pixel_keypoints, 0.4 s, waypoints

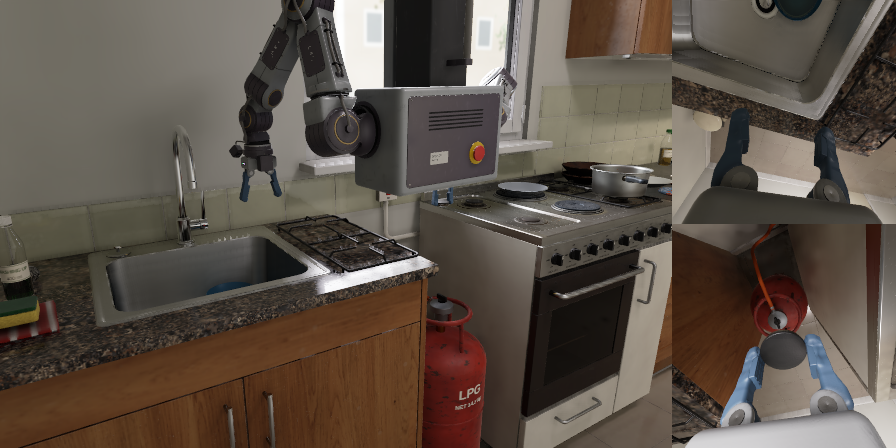R 361 -79 1579, 3 96 28, 92 -13 37, 44. L -180 -71 1113, 2 96 28, 84 -17 52, 72. Base. Camera 616, -2 -96 -28

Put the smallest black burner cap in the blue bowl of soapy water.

R606411500598465501611462498 L421379500442450499407458500 B512576603
